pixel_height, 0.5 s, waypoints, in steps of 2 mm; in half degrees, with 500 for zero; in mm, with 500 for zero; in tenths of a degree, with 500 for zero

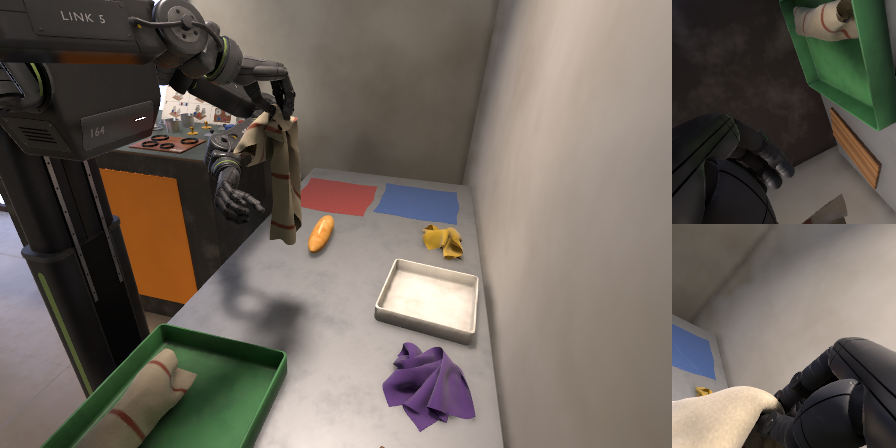R -93 139 648, 33 91 27, 69 -42 59, 0, tips 18 36 103, 18 48 107, 3 42 106, -11 38 102, -23 40 92. L -165 355 691, 83 36 -43, 46 0 89, 38, tips 12 -14 104, 18 -65 105, 4 -65 105, -10 -66 102, -23 -66 92. Base. Camera 1383, 1 48 88, 100 -3 0

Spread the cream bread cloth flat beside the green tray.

R278112622t499530482i498474488m501489493r500501500l500501500 L255221511500500500501t500501500i500499500r500501500 B500500500
